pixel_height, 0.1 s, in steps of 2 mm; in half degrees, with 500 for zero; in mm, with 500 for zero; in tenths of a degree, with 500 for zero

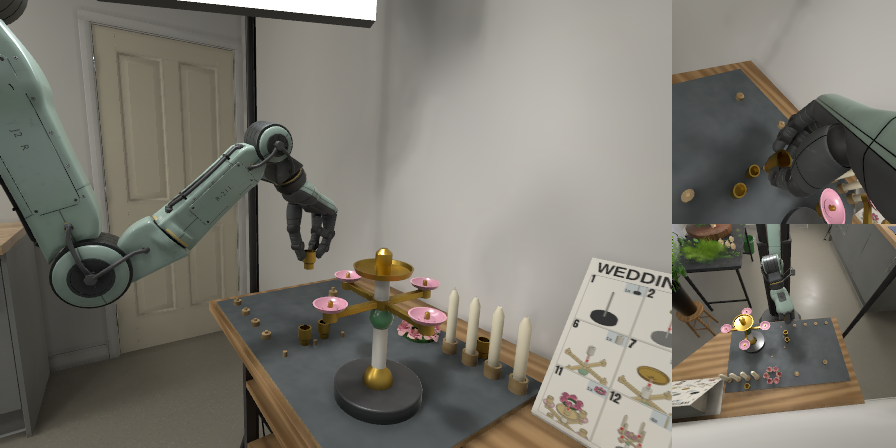R -55 196 754, 0 100 1, 67 -1 74, 21, tips 20 35 148, 31 75 150, 8 76 150, -14 52 67. Base. Camera 1277, 0 18 98, 100 -3 0

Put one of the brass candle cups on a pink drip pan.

R322246549499500500485t501515496i499493498m500492497r500500500 B500500500
